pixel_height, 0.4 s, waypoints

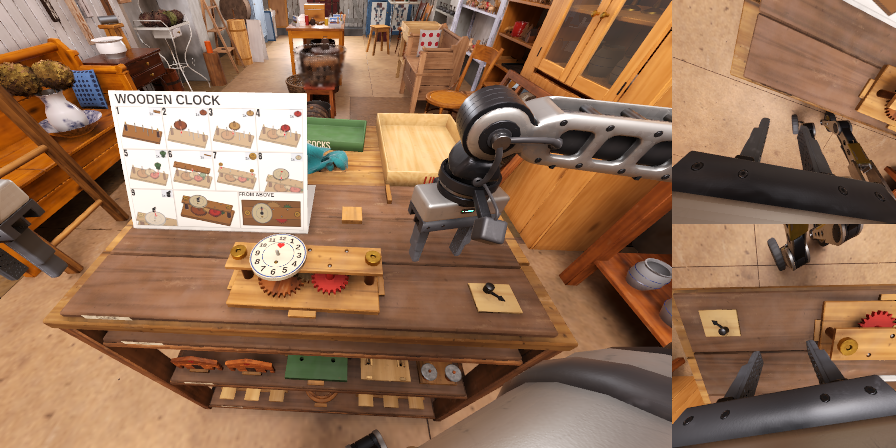R 163 324 266, 0 100 0, -99 0 -17, 61. L -395 276 196, 0 100 0, 100 0 9, 40. Base. Head -23 45. Camera 466, 0 71 71, 100 0 0

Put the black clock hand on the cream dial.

R490260119500449499479 L032267189500500500500 B500500500 E501500
